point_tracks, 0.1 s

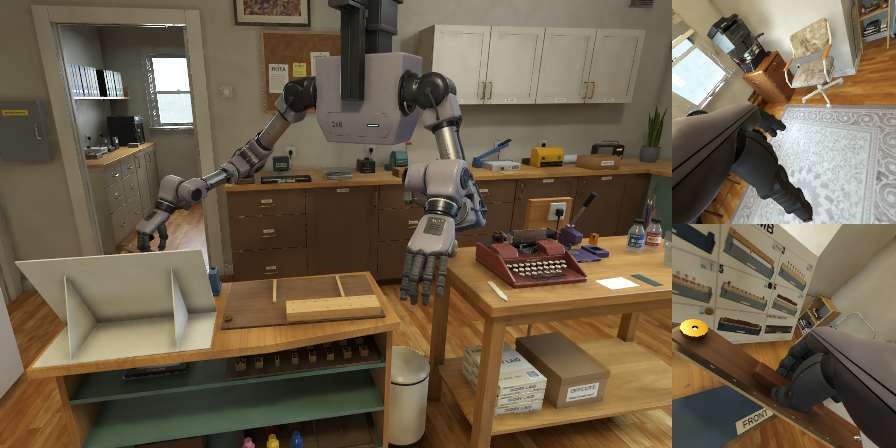R -583 94 1301, 1 95 30, -61 24 -76, 12, tips 15 32 124, 22 59 125, 5 59 125, -12 42 56, -28 39 51. L 165 118 795, 0 95 30, 50 -26 83, 96, tips 15 12 123, 26 -105 124, 5 -106 125, -16 -106 122, -40 -102 103. Base. Camera 1478, -1 -95 -30
0: (149.3, 216.6, 1.265)
1: (159.3, 250.7, 1.313)
2: (150.0, 253.6, 1.289)
3: (0.015, 0.032, 0.124)
4: (0.022, 0.059, 0.125)
5: (0.005, 0.059, 0.125)
6: (-0.012, 0.042, 0.056)
7: (-0.028, 0.039, 0.051)
10: (422.1, 225.0, 0.759)
11: (427.4, 272.2, 0.843)
12: (408.3, 294.9, 0.747)
13: (0.015, 0.012, 0.123)
14: (0.026, -0.105, 0.124)
15: (0.005, -0.106, 0.125)
16: (-0.016, -0.106, 0.122)
17: (-0.040, -0.102, 0.103)
base: (0.000, 0.000, 0.000)

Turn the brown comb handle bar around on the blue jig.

0: (148.5, 216.0, 1.264)
1: (157.1, 250.9, 1.306)
2: (150.7, 252.5, 1.293)
3: (0.019, 0.063, 0.111)
4: (0.021, 0.043, 0.119)
5: (0.005, 0.045, 0.118)
6: (-0.011, 0.041, 0.057)
7: (-0.027, 0.039, 0.052)
10: (422.1, 225.1, 0.759)
11: (427.4, 272.2, 0.843)
12: (408.2, 294.9, 0.747)
